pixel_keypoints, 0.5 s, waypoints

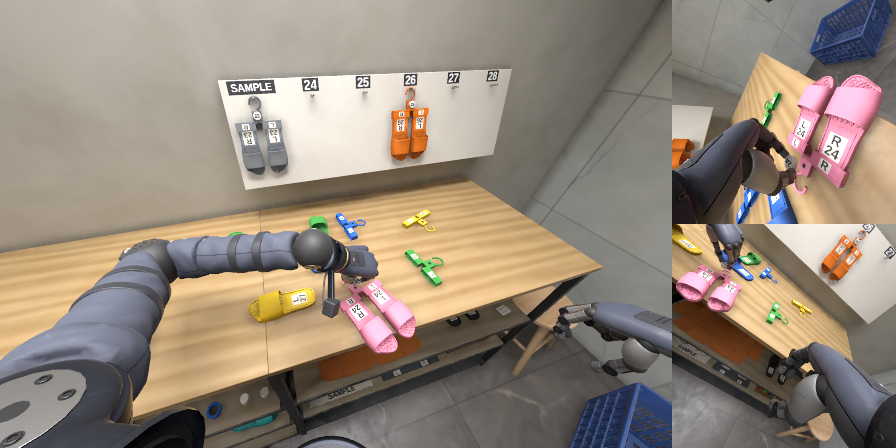R 426 216 389, -2 76 65, -28 -63 72, 39, tips 15 20 124, 24 73 125, 6 74 125, -10 40 67, -21 39 59. L 55 144 578, -5 50 87, -99 11 -12, 8, tips 15 -30 124, 15 -62 126, 7 -44 66, -10 -42 58, -22 -41 53. Base. Head 19 40. Camera 542, 0 -77 -64

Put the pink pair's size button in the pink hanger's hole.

R805633500763714495724657504t500500500i500500500m500499500r500500500l500500499 L526566546515587541522585540t501493498i501507498m500500499r500500500l500500499 B500500500 E501500
